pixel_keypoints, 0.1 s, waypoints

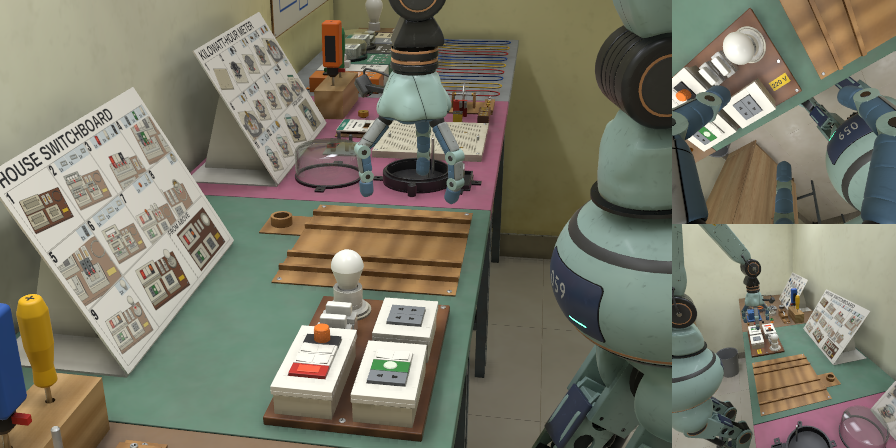R 102 -56 1185, 3 92 38, 97 -12 22, 110, tips 0 -63 147, 54 32 147, -54 32 147. Base. Camera 611, -3 -92 -39

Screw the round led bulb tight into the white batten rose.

done
